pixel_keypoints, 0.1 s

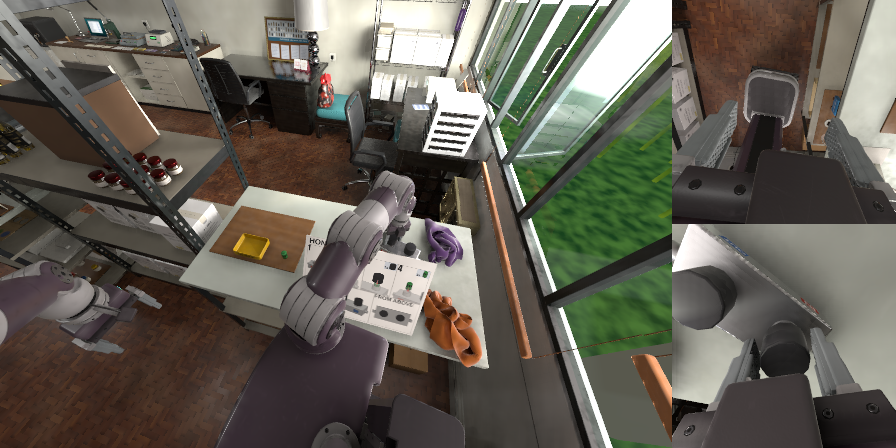R 240 65 964, -1 62 78, -97 19 -16, 55. L -472 237 527, 0 62 78, 36 -73 58, 94. Base. Head -69 52. Camera 874, 0 -62 -79

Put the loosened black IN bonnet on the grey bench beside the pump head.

R561495500563521494545521506 L257624500320615500277687500 B500500500 E501500
